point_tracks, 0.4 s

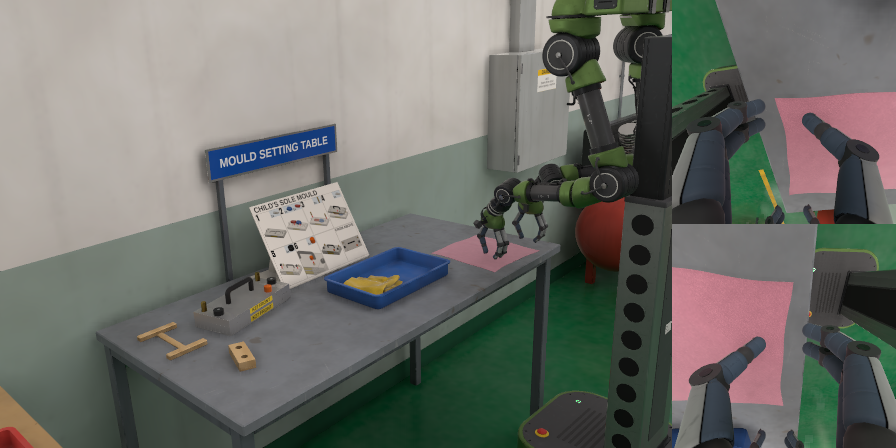R 696 43 2298, 5 95 30, 77 16 -62, 40, tips 0 -29 145, 12 28 147, -12 28 147. L 529 94 2163, 5 95 30, -50 -24 83, 41, tips 0 29 145, 12 -29 147, -12 -28 147. Base. Camera 833, -5 -95 -30
0: (529.7, 203.0, 2.262)
1: (520.4, 233.7, 2.317)
2: (536.4, 236.5, 2.279)
3: (0.000, -0.029, 0.145)
4: (0.012, 0.028, 0.147)
5: (-0.012, 0.028, 0.147)
10: (491.8, 216.8, 2.127)
11: (484.6, 248.2, 2.189)
12: (497.2, 253.0, 2.138)
13: (0.000, 0.029, 0.145)
14: (0.012, -0.029, 0.147)
15: (-0.012, -0.028, 0.147)
base: (0.000, 0.000, 0.000)

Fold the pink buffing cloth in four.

0: (529.5, 203.0, 2.262)
1: (520.2, 233.7, 2.317)
2: (536.2, 236.5, 2.279)
3: (0.000, -0.029, 0.146)
10: (491.5, 216.9, 2.127)
11: (484.4, 248.3, 2.188)
12: (497.0, 253.2, 2.138)
14: (0.012, -0.029, 0.146)
base: (-0.001, -0.040, 0.001)
